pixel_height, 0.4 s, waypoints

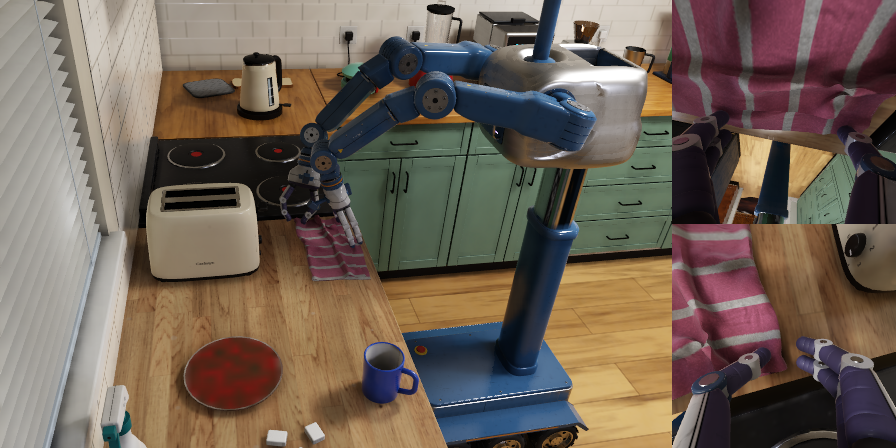R -70 906 1426, -18 88 -44, -98 -22 -3, 27, tips 0 -23 145, 12 21 146, -12 21 146. L 73 909 1379, 30 95 2, -32 8 94, 119, tips 0 69 145, 12 -68 147, -12 -67 147. Camera 931, 3 54 84, 100 -5 0

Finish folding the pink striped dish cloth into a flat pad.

R295218019500500500501t500500500i500500500m500500500 L346229019t500500501i500499500m500500500
